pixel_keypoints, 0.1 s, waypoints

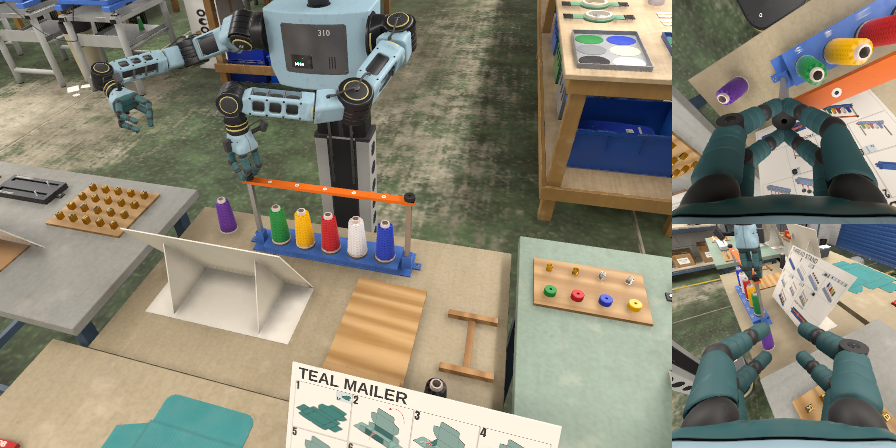R -578 -305 1407, 67 69 -27, -71 48 -51, 28, tips 18 -22 131, 19 22 131, -19 22 131, -19 -22 131. L -243 -139 1304, 7 76 64, 71 42 -57, 0, tips 20 4 130, 19 -8 130, -19 -3 129, -19 4 129. Base. Camera 968, -7 -77 -64

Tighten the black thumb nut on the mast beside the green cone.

R285309500316341502298352498i500500500m500501500r500500500 L403366500412426498411421501t499494497i500512495m500507496r500491496 B500500500
